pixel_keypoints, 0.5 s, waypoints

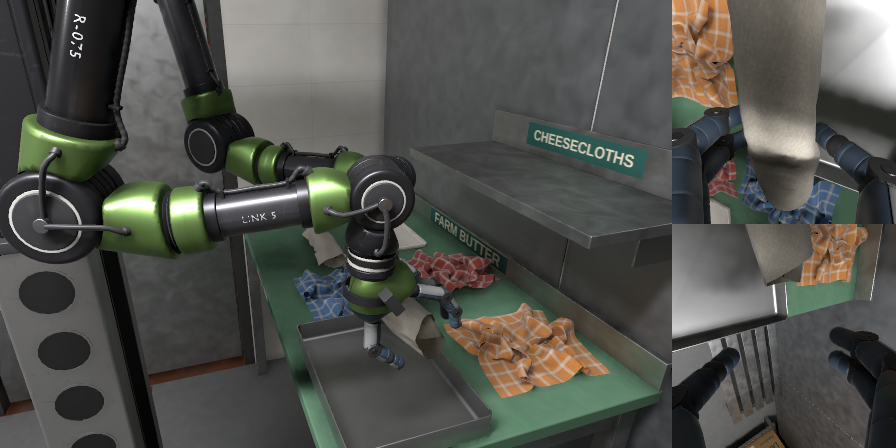R 120 158 636, 56 67 49, 76 -65 1, 78, tips 0 -48 145, 12 47 147, -12 47 147. L 99 142 813, 36 81 47, -88 47 -13, 49, tips 0 32 145, 12 -36 147, -12 -33 147. Base. Camera 1393, -1 -92 -39

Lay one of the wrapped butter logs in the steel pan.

R540590500557704500612632500t500500500i500500500m500500500 L545557443553650448580627446t500476493i500521495m500519495 B500500500
